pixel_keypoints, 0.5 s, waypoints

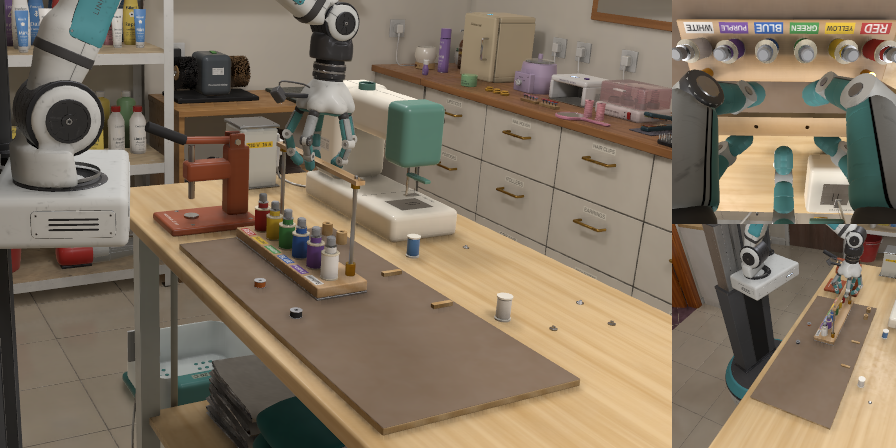R -30 -117 1670, -11 96 25, 41 -18 89, 56, tips 0 -38 146, 36 -12 146, 21 30 146, -19 26 145, -36 -11 146. Camera 1410, 5 -95 -31

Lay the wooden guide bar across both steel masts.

R489275491472377490490369493t500501501i500499500m502501500r496505502l499500500
